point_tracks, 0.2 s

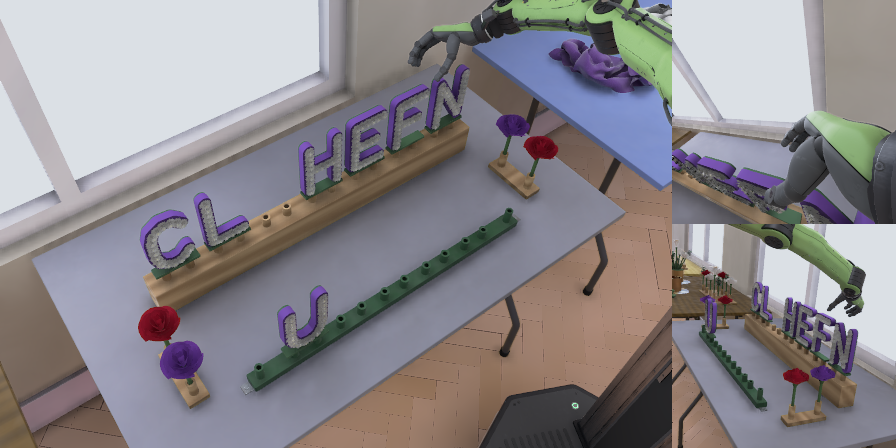R 212 -368 1530, -53 81 25, -65 -58 49, 66, tips 15 6 125, 21 87 126, 4 87 125, -12 88 122. Base. Camera 2055, 1 -62 -79
0: (454.2, 21.0, 1.499)
1: (438.4, 74.9, 1.508)
2: (411.9, 58.1, 1.551)
3: (0.015, 0.006, 0.125)
4: (0.021, 0.087, 0.126)
5: (0.004, 0.087, 0.125)
6: (-0.012, 0.088, 0.122)
base: (0.000, 0.000, 0.000)

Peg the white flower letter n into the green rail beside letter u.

0: (464.7, 25.3, 1.518)
1: (446.5, 77.3, 1.529)
2: (423.0, 61.7, 1.568)
3: (0.015, 0.010, 0.125)
4: (0.021, 0.084, 0.126)
5: (0.004, 0.083, 0.125)
6: (-0.012, 0.085, 0.122)
